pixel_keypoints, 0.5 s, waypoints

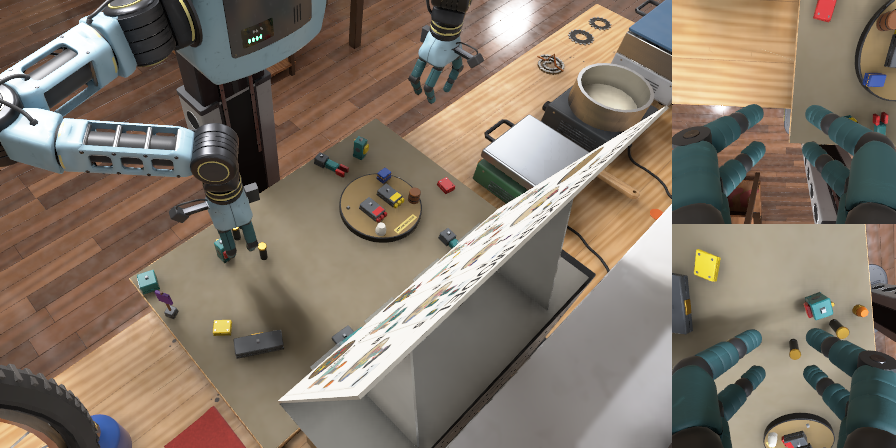R -178 24 961, -1 57 82, -40 -76 52, 36, tips 18 -26 131, 19 26 131, -19 25 131, -19 -25 131. L 205 -287 1133, -2 58 81, -71 56 -42, 34, tips 18 25 131, 19 -25 131, -19 -25 131, -19 25 131. Base. Camera 1796, 2 -58 -81

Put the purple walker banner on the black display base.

R324511434335592437347551442t500500499i500500500m500500500r500500500 L607222500586305499604286501t500500500i500500500m500499500r500501500 B500500500
